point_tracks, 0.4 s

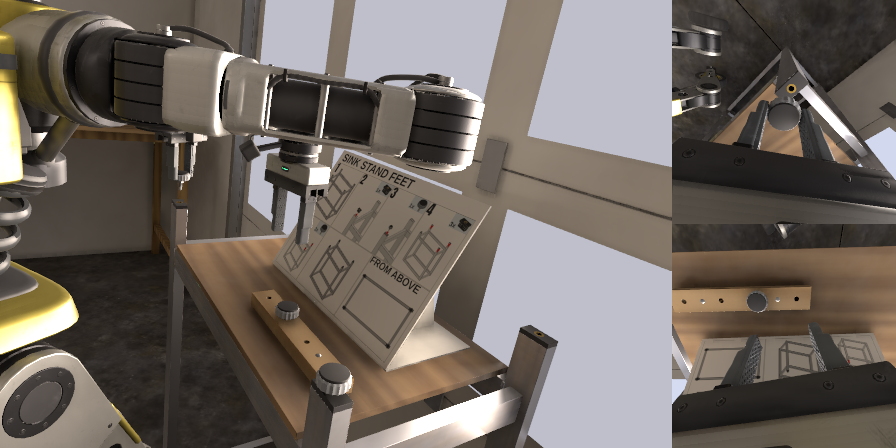R -78 10 782, -14 94 30, -67 -31 67, 58. L -351 -116 1044, -14 94 30, 44 -22 87, 37. Base. Camera 421, 14 -94 -30
0: (297.1, 159.3, 0.746)
1: (303.1, 236.7, 0.756)
2: (275.3, 221.9, 0.808)
10: (181.8, 117.9, 1.008)
11: (188.8, 170.1, 1.069)
12: (170.4, 173.1, 1.019)
base: (0.000, 0.000, 0.000)

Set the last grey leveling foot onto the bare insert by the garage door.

0: (297.1, 175.3, 0.740)
1: (302.5, 252.8, 0.751)
2: (275.7, 237.4, 0.802)
10: (190.1, 122.3, 1.024)
11: (190.7, 174.3, 1.069)
12: (185.1, 175.6, 1.051)
